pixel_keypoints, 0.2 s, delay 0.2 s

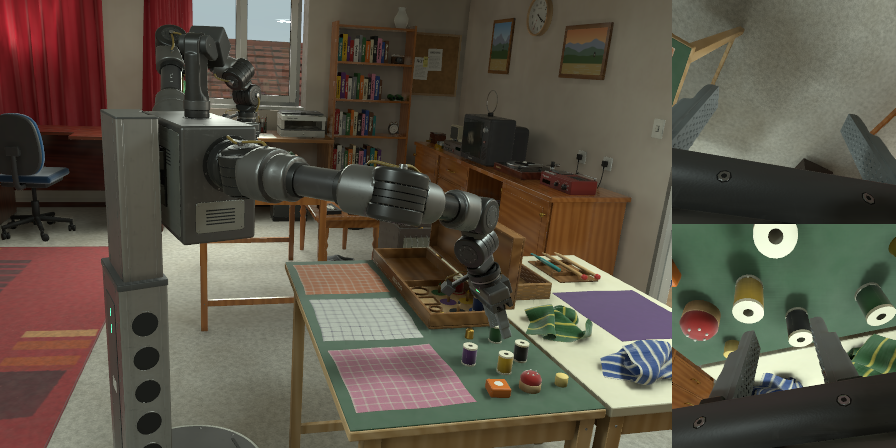R 365 230 1290, 33 88 33, -21 -28 94, 46. L -307 -229 1973, -5 96 27, -51 -25 82, 110. Base. Camera 642, 5 -96 -27

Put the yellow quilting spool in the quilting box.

R654628488674706487660684488 L410346500 B500500500
